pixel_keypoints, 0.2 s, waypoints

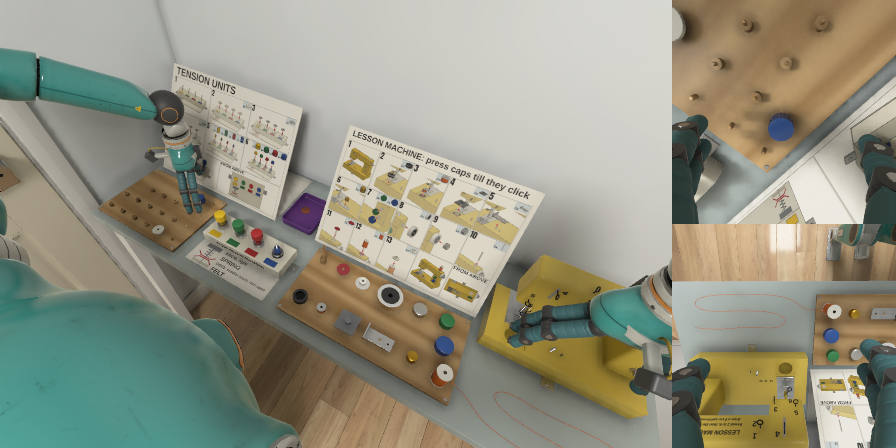R 315 174 417, -6 65 75, -90 -37 25, 126, tips 0 -75 146, 12 74 147, -12 74 147. L -377 -95 863, -5 66 75, -19 -75 64, 126, tips 0 75 146, 12 -74 147, -12 -73 147. Base. Camera 656, 6 -65 -75

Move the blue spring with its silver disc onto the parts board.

R812638500 L346386491362419486358467497t500488500i500512500m500511500 B500500500
